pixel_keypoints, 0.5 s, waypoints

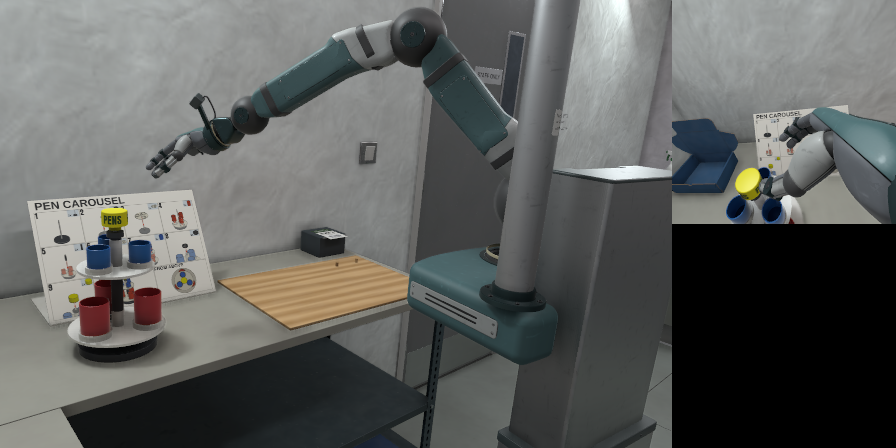R -375 -113 1122, -72 67 -17, -42 -22 88, 62, tips 15 8 124, 22 86 126, 4 85 125. Camera 564, 7 -97 -24

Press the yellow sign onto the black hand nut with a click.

done
